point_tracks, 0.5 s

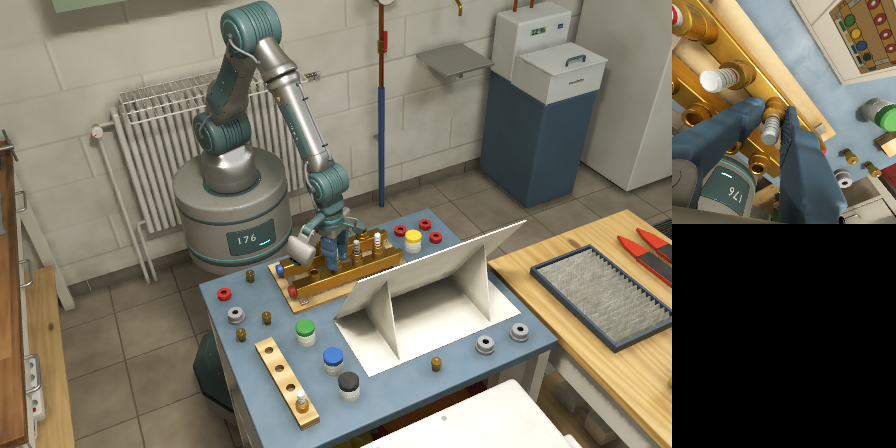R -8 100 1512, 4 78 62, -52 55 -65, 26. Base. Camera 1973, -5 -78 -63
0: (329.3, 225.8, 1.437)
1: (336.4, 257.4, 1.527)
2: (326.9, 268.1, 1.497)
base: (0.000, 0.000, 0.000)

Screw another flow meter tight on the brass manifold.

0: (329.4, 225.5, 1.437)
1: (338.0, 255.4, 1.531)
2: (325.4, 269.6, 1.492)
